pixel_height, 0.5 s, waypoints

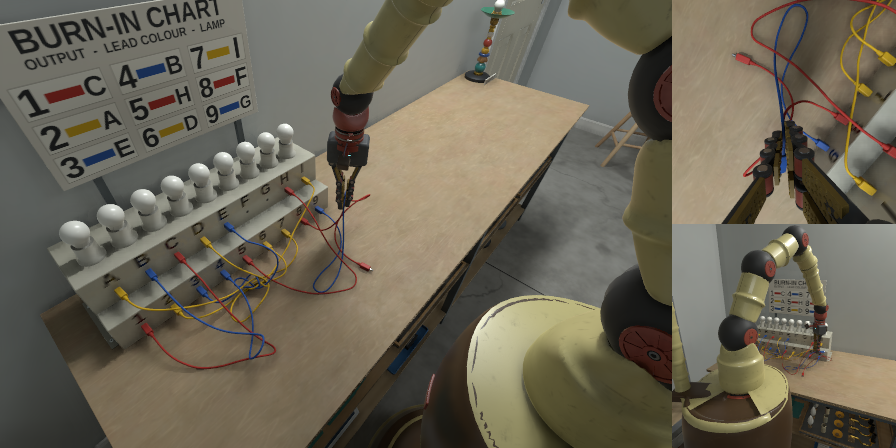R 36 561 665, -1 100 0, -99 -1 12, 3. Base. Camera 688, 2 70 72, 100 -2 0

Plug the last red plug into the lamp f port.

R356213058500545500497 B500500500
